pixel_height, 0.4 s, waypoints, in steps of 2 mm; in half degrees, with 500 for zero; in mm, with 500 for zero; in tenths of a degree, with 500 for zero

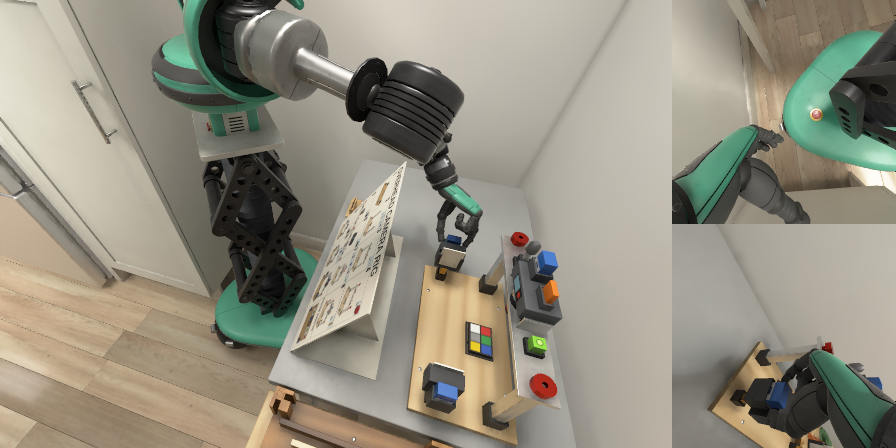R 298 541 482, -12 87 -47, 96 -2 -29, 26, tips 15 18 124, 15 74 126, 7 44 65, -10 42 57, -22 41 52. L -263 968 1019, -61 76 -20, -77 -64 -7, 96, tips 15 12 123, 21 -106 124, 4 -106 125, -13 -107 122, -28 -104 102. Base. Camera 1484, 2 72 70, 100 -3 0

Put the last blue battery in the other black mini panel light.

R454238472500500500509t499494500i500508500m499500509r500499505l501498505 L272210258t500500500i500500500m500500500
